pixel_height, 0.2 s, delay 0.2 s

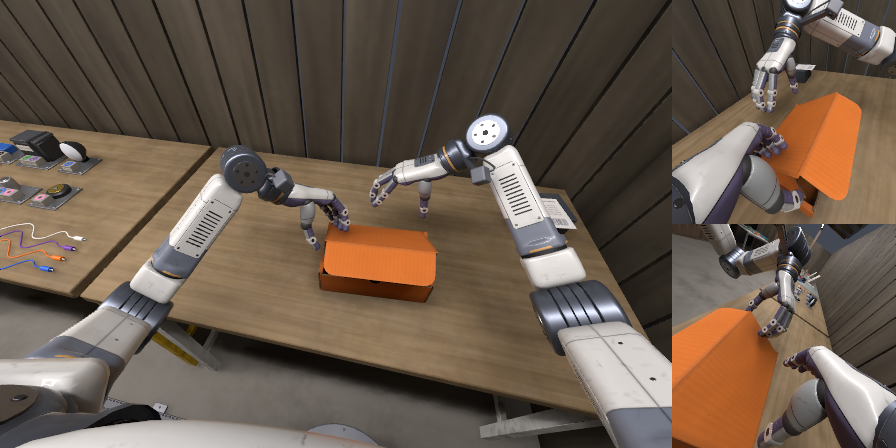R 145 426 439, -16 99 -5, -96 -14 23, 96, tips 15 -12 123, 21 101 126, 4 107 125, -13 107 121, -28 104 102. L -13 437 364, 30 89 -35, -75 0 -66, 62, tips 15 -8 124, 21 -85 125, 4 -85 125, -13 -86 122, -28 -88 109. Base. Camera 591, 0 74 67, 100 0 0

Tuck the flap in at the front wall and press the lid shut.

R378214099500495491500t500500500i500504498m500500501r500500500l500500500 L335219191474490514499t500500500i500501500m500500500r500500500l500500500 B500500500
